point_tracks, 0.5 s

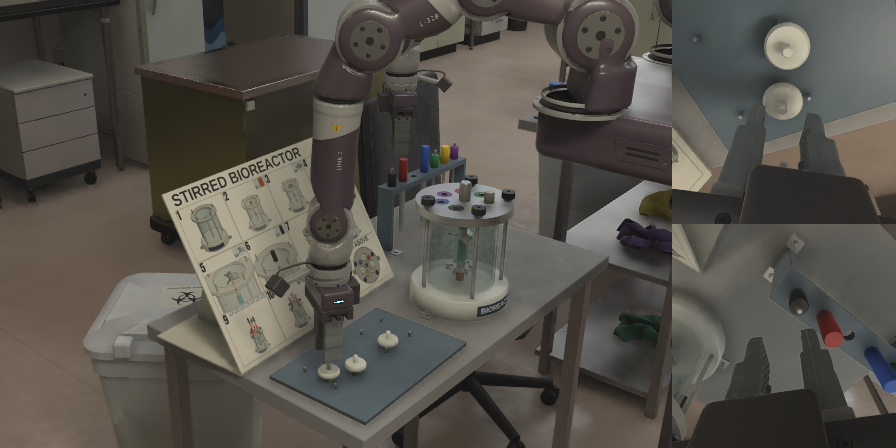R 130 -159 1744, 0 92 39, -13 -39 91, 27. L -13 195 1337, -1 92 40, 32 38 -87, 29. Base. Camera 782, 0 -92 -40
0: (399.8, 87.9, 1.697)
1: (400.5, 148.9, 1.723)
2: (396.0, 141.9, 1.765)
10: (327.7, 278.8, 1.289)
11: (331.9, 354.8, 1.316)
12: (322.2, 339.0, 1.359)
base: (0.000, 0.000, 0.000)

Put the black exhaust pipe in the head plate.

0: (393.7, 116.9, 1.736)
1: (394.1, 176.0, 1.763)
2: (389.6, 168.4, 1.805)
10: (327.7, 278.9, 1.289)
11: (332.1, 354.9, 1.316)
12: (322.3, 339.1, 1.358)
